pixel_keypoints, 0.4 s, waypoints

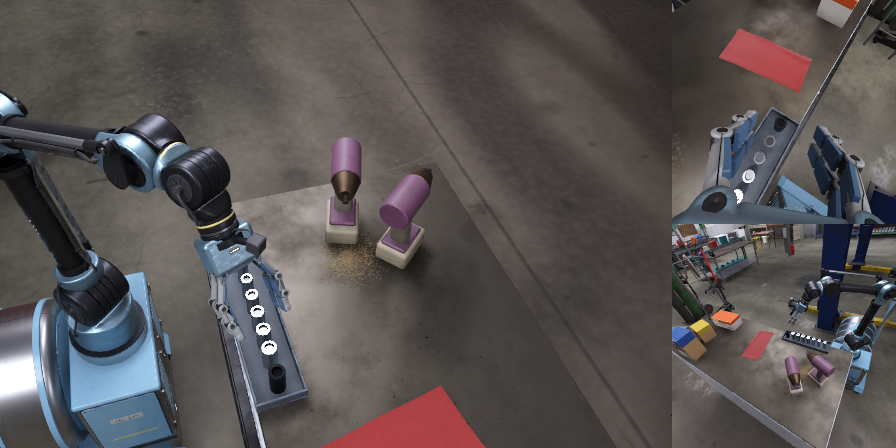R -133 151 964, 31 88 36, -78 46 -44, 80. Camera 2054, 5 -66 -75

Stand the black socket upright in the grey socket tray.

done
